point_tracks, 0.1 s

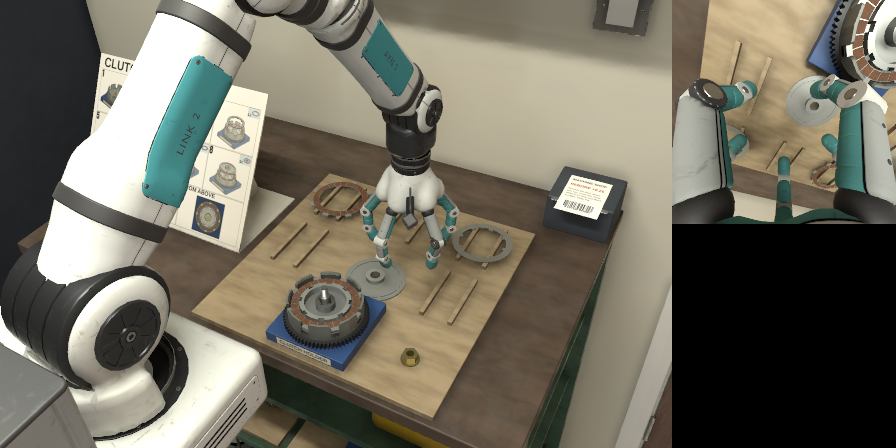R 120 27 1130, 5 78 62, -51 -51 69, 104, tips 0 -60 146, 56 -19 147, 35 48 147, -35 48 147, -57 -18 147. Base. Camera 845, -5 -78 -63
0: (409.2, 180.1, 1.055)
1: (430.9, 260.3, 1.088)
2: (386.8, 220.5, 1.172)
3: (0.000, -0.060, 0.146)
4: (0.056, -0.019, 0.147)
5: (0.035, 0.048, 0.147)
6: (-0.035, 0.048, 0.147)
7: (-0.057, -0.018, 0.147)
base: (0.000, 0.000, 0.000)

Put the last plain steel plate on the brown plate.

0: (433.6, 172.6, 1.078)
1: (453.3, 251.8, 1.110)
2: (410.4, 212.2, 1.197)
4: (0.056, -0.018, 0.147)
5: (0.036, 0.048, 0.147)
6: (-0.036, 0.049, 0.147)
7: (-0.056, -0.018, 0.147)
